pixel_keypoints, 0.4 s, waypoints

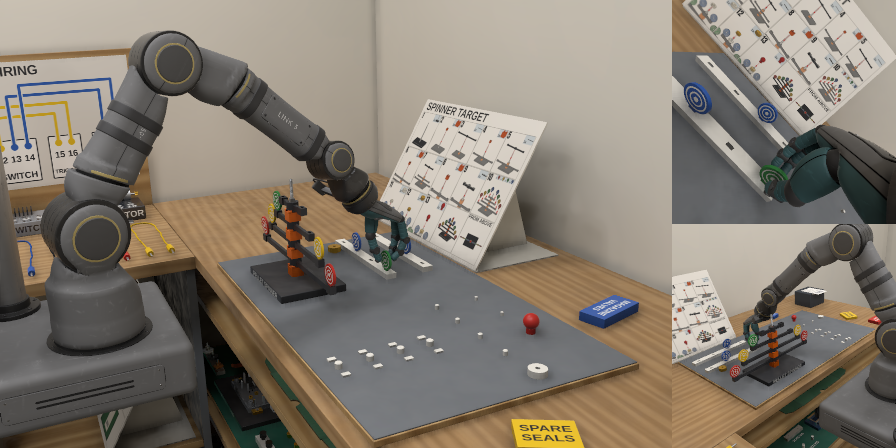R 89 55 1310, 4 96 29, 91 -15 38, 15, tips 12 25 105, 20 53 106, 6 53 106. Base. Camera 487, -4 -96 -29

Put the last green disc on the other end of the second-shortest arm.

R547448500544545502553542498t500508499i499491499m500493499
